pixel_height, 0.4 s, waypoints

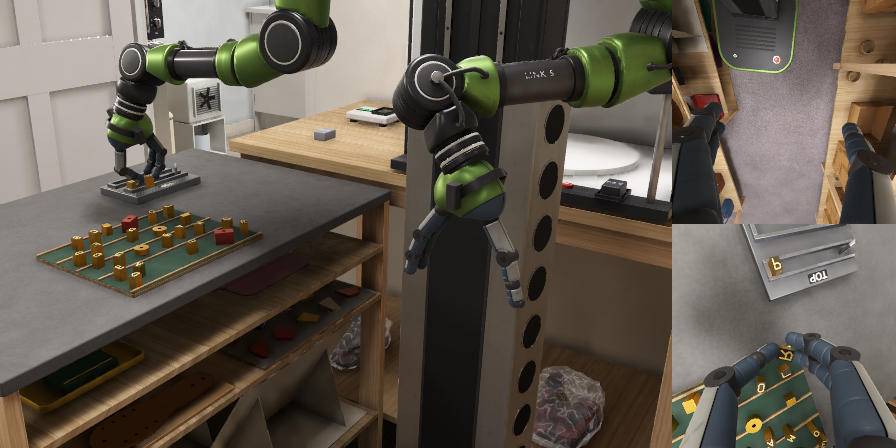R -389 444 1448, 9 91 40, 73 -33 60, 10, tips 0 -14 145, 12 10 145, -12 16 147. L 162 394 845, 0 100 0, 73 0 -68, 126, tips 0 75 145, 12 -74 147, -12 -74 147. Base. Camera 533, 0 36 93, 100 0 0

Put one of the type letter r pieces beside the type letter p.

R135160090501593493490t500502499i500500500m500494498 L462276139 B500500500
